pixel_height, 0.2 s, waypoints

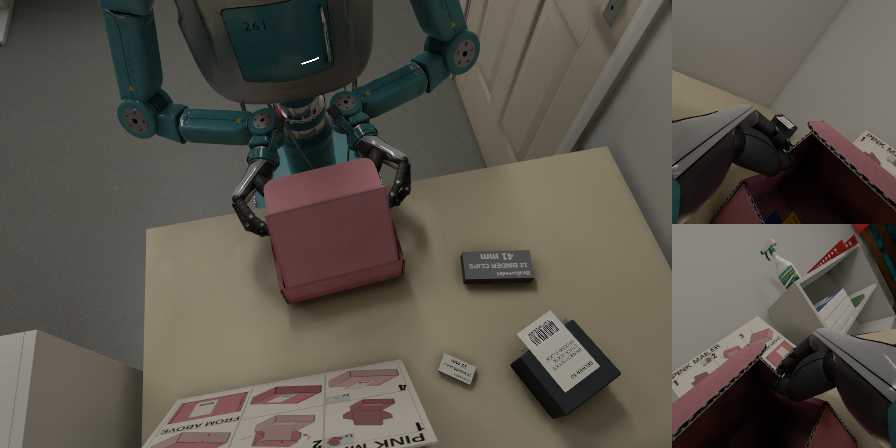R -182 785 394, 54 15 -83, -83 -9 -55, 0, tips 17 39 124, 20 54 125, 4 52 124. L 31 788 442, -15 13 -98, -98 8 16, 0, tips 17 -40 124, 21 -54 126, 4 -54 124. Base. Camera 916, -7 89 45, 100 8 0

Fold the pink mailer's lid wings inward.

R273225126496498499501t500501500i500499499m500500500 L383200124496501498500t501485495i499514494m501502499 B500500500
